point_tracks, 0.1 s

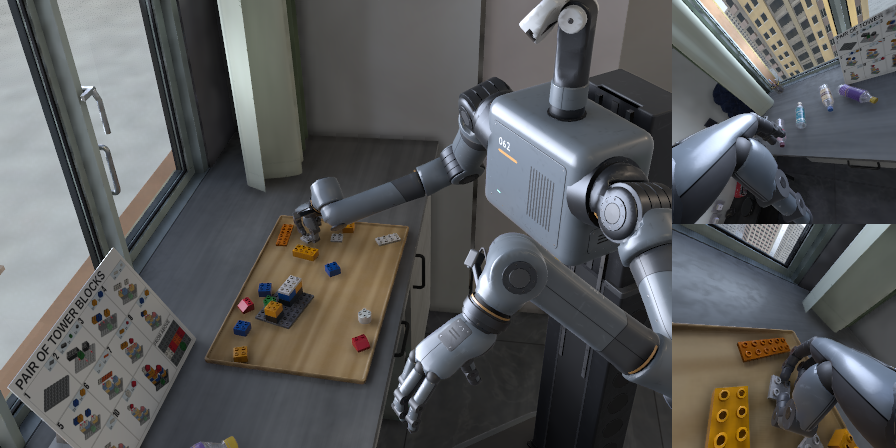R -75 36 2095, 6 82 56, -46 -48 75, 8, tips 17 28 108, 25 60 109, 6 44 74, -13 40 66. L 145 238 1065, 7 81 58, 91 -29 31, 96, tips 17 13 122, 29 -106 123, 6 -107 125, -18 -107 121. Base. Camera 1240, -7 -82 -58
0: (304.6, 199.6, 2.027)
1: (310.2, 238.3, 2.084)
2: (305.8, 233.4, 2.105)
3: (0.017, 0.028, 0.108)
4: (0.025, 0.060, 0.109)
5: (0.006, 0.044, 0.074)
6: (-0.013, 0.040, 0.066)
10: (438.3, 329.2, 0.996)
11: (472.3, 376.8, 1.082)
12: (401.4, 406.4, 1.047)
13: (0.017, 0.013, 0.122)
14: (0.029, -0.106, 0.123)
15: (0.006, -0.107, 0.125)
16: (-0.018, -0.107, 0.121)
base: (0.000, 0.000, 0.000)

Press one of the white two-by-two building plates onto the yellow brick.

0: (304.5, 199.0, 2.026)
1: (309.5, 237.1, 2.086)
2: (306.3, 233.5, 2.101)
3: (0.018, 0.032, 0.107)
4: (0.025, 0.056, 0.108)
5: (0.006, 0.044, 0.072)
6: (-0.013, 0.040, 0.063)
10: (438.2, 329.3, 0.996)
11: (472.2, 376.8, 1.082)
12: (401.4, 406.4, 1.047)
